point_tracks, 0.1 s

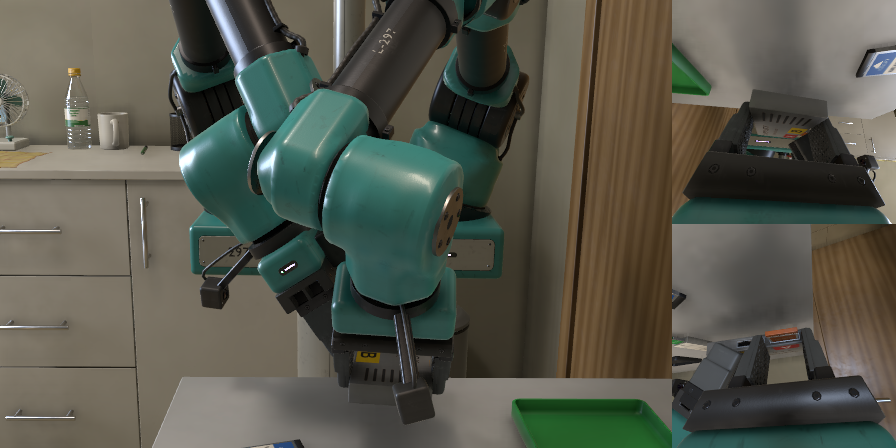R 10 99 757, 55 82 14, 9 -23 97, 42. L 49 123 681, 3 72 69, -99 -5 9, 69. Camera 345, 1 -97 -23
0: (275.2, 223.6, 0.740)
1: (342.3, 337.5, 0.727)
2: (347.5, 314.6, 0.786)
10: (394.5, 270.3, 0.599)
11: (339.9, 360.5, 0.686)
12: (442.6, 367.8, 0.677)

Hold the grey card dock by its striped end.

0: (274.9, 223.2, 0.740)
1: (341.6, 337.6, 0.726)
2: (347.2, 314.1, 0.788)
10: (394.6, 270.0, 0.598)
11: (346.0, 360.5, 0.685)
12: (437.2, 367.0, 0.678)
